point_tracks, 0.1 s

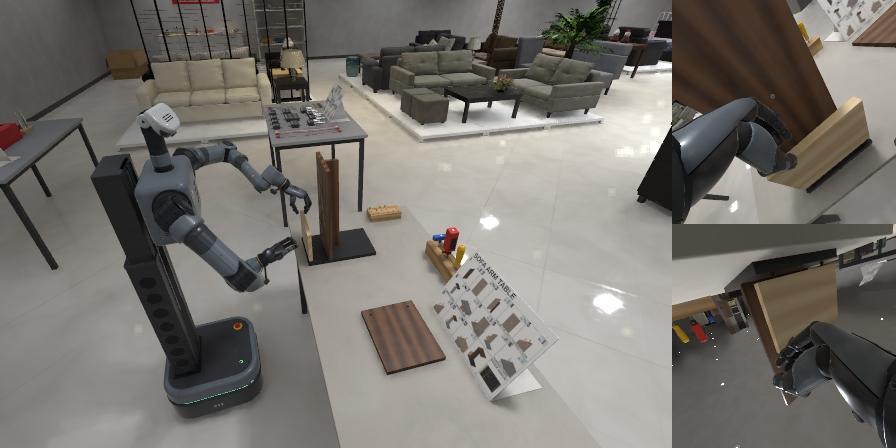R -187 99 1514, 79 -38 -48, 34 -37 86, 10, tips 17 34 123, 25 60 124, 6 60 125, -14 61 121. L -165 -63 1634, 8 84 54, -99 12 -3, 23, tips 17 -27 124, 25 -66 125, 6 -66 125, -14 -66 121. Base. Camera 1799, -1 -83 -56
0: (273.3, 254.7, 1.572)
1: (291.0, 247.0, 1.501)
2: (294.0, 244.1, 1.527)
3: (0.017, 0.034, 0.123)
4: (0.025, 0.060, 0.124)
5: (0.006, 0.060, 0.125)
6: (-0.014, 0.061, 0.121)
10: (296.7, 187.2, 1.568)
11: (295.8, 210.2, 1.633)
12: (304.8, 209.1, 1.634)
13: (0.017, -0.027, 0.124)
14: (0.025, -0.066, 0.125)
15: (0.006, -0.066, 0.125)
16: (-0.014, -0.066, 0.121)
base: (0.000, 0.000, 0.000)

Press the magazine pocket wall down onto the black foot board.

0: (272.7, 248.8, 1.576)
1: (291.5, 245.2, 1.505)
2: (294.7, 242.0, 1.529)
3: (0.017, 0.034, 0.124)
4: (0.024, 0.060, 0.124)
6: (-0.014, 0.060, 0.121)
10: (293.0, 184.6, 1.594)
11: (294.2, 207.1, 1.660)
12: (301.0, 206.3, 1.659)
13: (0.018, -0.039, 0.120)
14: (0.025, -0.058, 0.122)
15: (0.006, -0.062, 0.123)
16: (-0.014, -0.061, 0.121)
base: (0.000, 0.000, 0.001)
